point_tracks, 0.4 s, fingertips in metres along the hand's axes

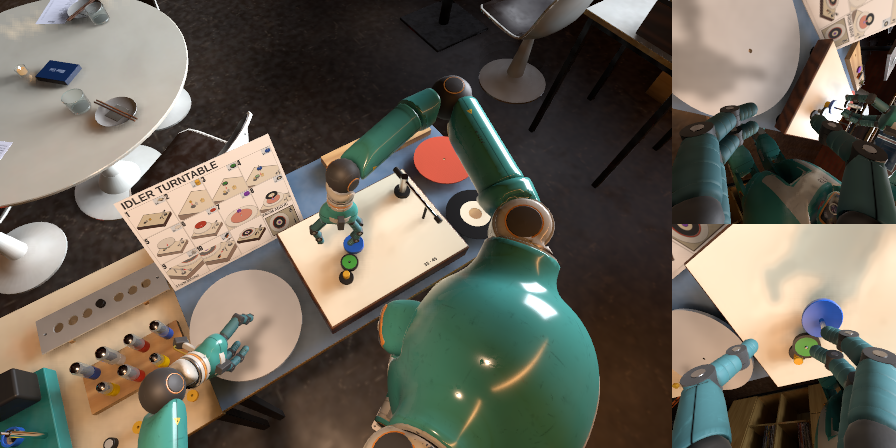R -1 37 1018, -6 59 81, 99 -7 13, 63, tips 0 -38 145, 12 48 146, -12 37 147. L -203 242 874, 35 -14 92, 31 -92 -26, 58, tips 0 39 146, 12 -37 147, -12 -37 147. Base. Camera 1063, -4 -49 -87
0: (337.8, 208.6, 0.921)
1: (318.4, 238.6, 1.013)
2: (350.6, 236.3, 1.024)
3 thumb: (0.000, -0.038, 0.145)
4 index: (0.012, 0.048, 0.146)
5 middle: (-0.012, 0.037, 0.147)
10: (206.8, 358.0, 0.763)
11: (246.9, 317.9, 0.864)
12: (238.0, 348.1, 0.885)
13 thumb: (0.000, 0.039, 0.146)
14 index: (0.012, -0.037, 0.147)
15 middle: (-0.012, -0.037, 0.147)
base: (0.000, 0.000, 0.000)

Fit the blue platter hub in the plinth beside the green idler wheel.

0: (321.1, 206.8, 0.932)
1: (301.8, 244.9, 1.000)
2: (328.4, 236.7, 1.033)
4 index: (0.012, 0.034, 0.146)
10: (182.8, 387.7, 0.778)
11: (217.8, 345.4, 0.889)
12: (211.4, 377.4, 0.900)
base: (0.000, 0.000, 0.001)
